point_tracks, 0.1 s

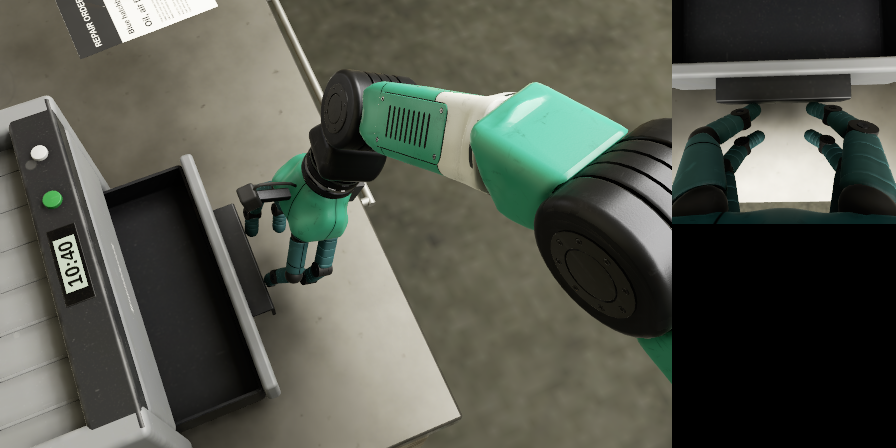R -69 30 863, -40 52 75, -38 -84 39, 50, tips 18 -33 147, 18 33 146, -18 33 146, -18 -32 146. Camera 1653, -1 -41 -91
0: (315.1, 191.3, 0.773)
1: (286.2, 274.8, 0.850)
2: (265.5, 223.4, 0.877)
3: (0.018, -0.033, 0.147)
4: (0.018, 0.033, 0.146)
5: (-0.018, 0.033, 0.146)
6: (-0.018, -0.032, 0.146)

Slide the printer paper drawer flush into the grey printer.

0: (278.2, 205.7, 0.768)
1: (251.6, 288.5, 0.844)
2: (231.6, 235.7, 0.871)
3: (0.018, -0.033, 0.146)
4: (0.018, 0.034, 0.147)
6: (-0.018, -0.033, 0.146)
